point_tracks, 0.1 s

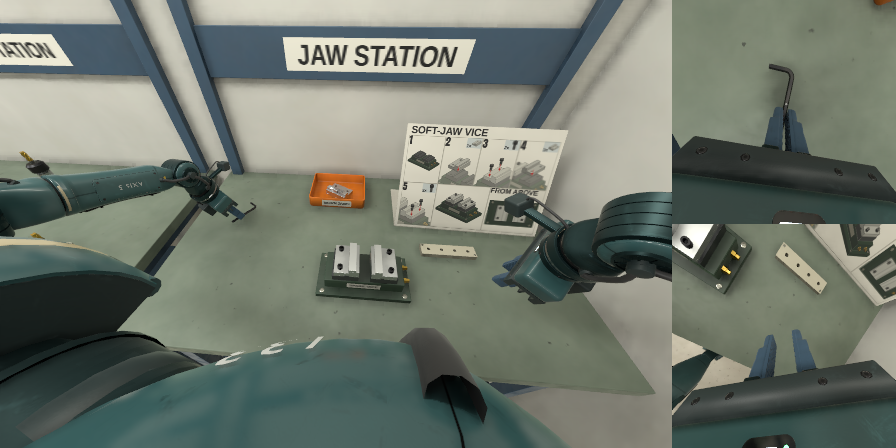R 304 88 398, 8 38 92, 71 -67 21, 24. L -305 -31 702, 27 42 87, 76 46 -45, 6. Base. Head 20 46. Camera 521, 0 -69 -72
0: (564.2, 256.2, 0.287)
1: (499.1, 281.6, 0.393)
2: (512.6, 263.8, 0.402)
10: (208.7, 192.8, 0.597)
11: (240.0, 215.0, 0.696)
12: (235.4, 211.4, 0.707)
base: (0.000, 0.000, 0.000)
head: (0.353, 0.803)

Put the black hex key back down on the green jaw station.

0: (564.0, 255.9, 0.287)
1: (498.9, 281.4, 0.393)
2: (512.4, 263.6, 0.402)
10: (209.7, 195.3, 0.603)
11: (240.0, 216.5, 0.703)
12: (236.4, 213.7, 0.712)
